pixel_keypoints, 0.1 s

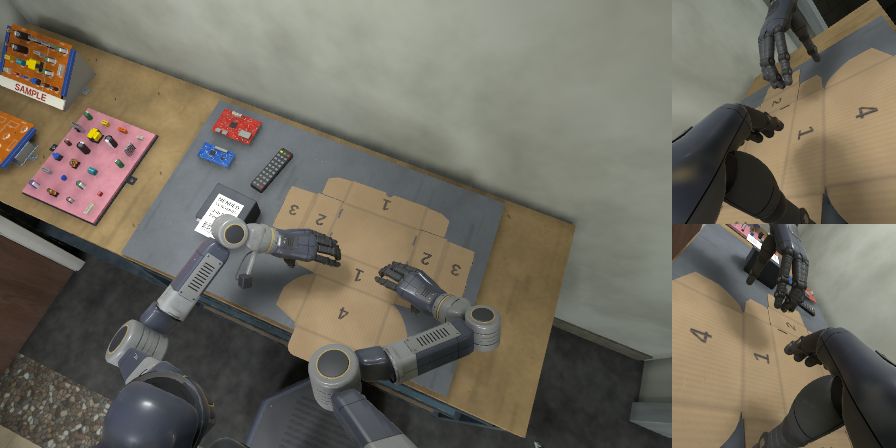R 147 168 1020, -23 17 96, -71 -70 -5, 96, tips 15 -12 123, 21 106 124, 4 106 125, -13 107 122, -28 104 102. L -54 96 1049, 30 37 88, -95 9 29, 96, tips 15 12 123, 21 -106 124, 4 -106 125, -13 -107 122, -28 -104 102. Base. Camera 1949, 0 -38 -93

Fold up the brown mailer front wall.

R580605509r500500500 L458535508 B500500500
